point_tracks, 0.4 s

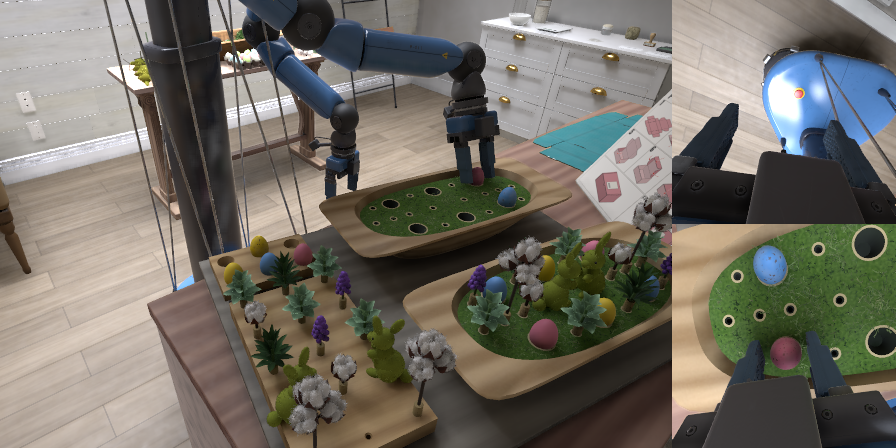R 292 -102 935, 17 96 21, -90 24 -37, 47. L 17 -87 1290, -2 82 57, -59 45 -68, 94. Base. Camera 1339, 2 -82 -57
0: (470.2, 114.7, 0.910)
1: (488.9, 170.5, 0.947)
2: (463.5, 176.9, 0.922)
10: (342.1, 154.0, 1.222)
11: (328.9, 200.7, 1.252)
12: (352.0, 184.6, 1.329)
base: (0.000, 0.000, 0.000)

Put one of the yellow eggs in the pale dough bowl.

0: (471.0, 109.6, 0.904)
1: (489.6, 166.0, 0.941)
2: (464.1, 172.3, 0.916)
10: (342.2, 154.0, 1.222)
11: (329.0, 200.7, 1.252)
12: (352.1, 184.6, 1.329)
